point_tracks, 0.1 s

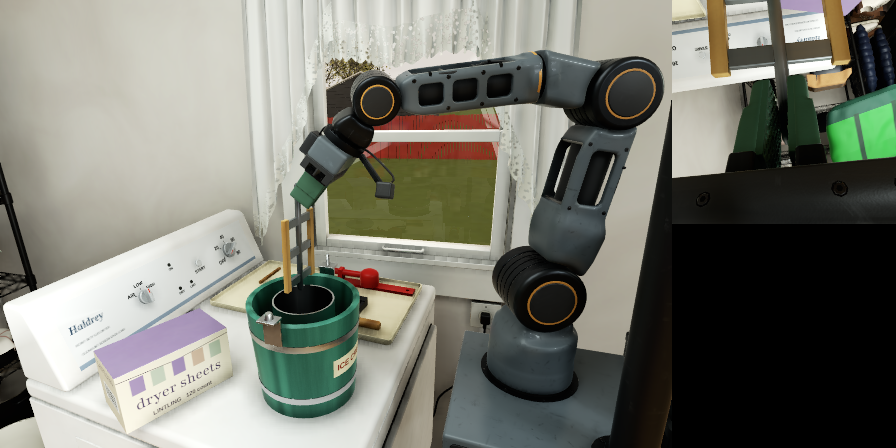R -50 -48 670, -57 73 38, -27 27 -92, 9. Base. Camera 525, -4 -95 -31
0: (347.0, 134.2, 0.625)
1: (307.3, 192.0, 0.683)
2: (301.2, 195.7, 0.656)
base: (0.000, 0.000, 0.000)

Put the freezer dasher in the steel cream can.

0: (346.5, 137.6, 0.620)
1: (306.5, 196.6, 0.675)
2: (302.8, 199.7, 0.657)
